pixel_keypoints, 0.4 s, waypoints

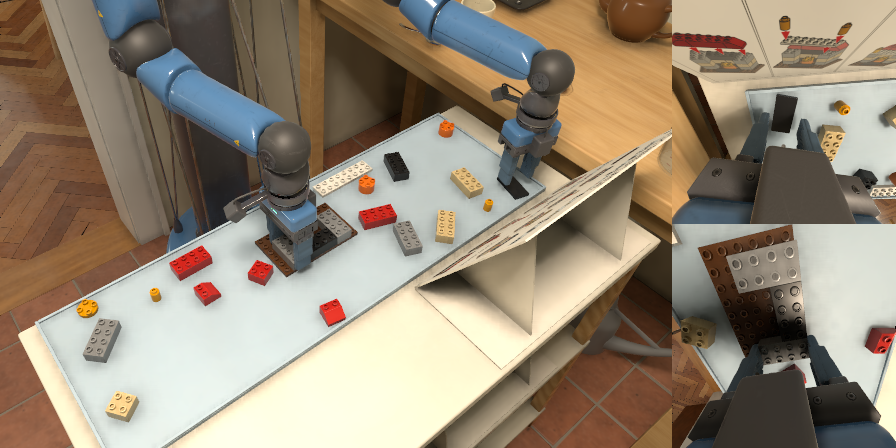R -79 41 1002, -3 68 74, 63 58 -51, 62. L 348 -99 1129, -2 67 74, -92 28 -28, 41. Base. Camera 804, 3 -67 -74

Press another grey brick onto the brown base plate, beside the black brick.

R451462504441517501466555506 L693363513663441513689429512 B500500500
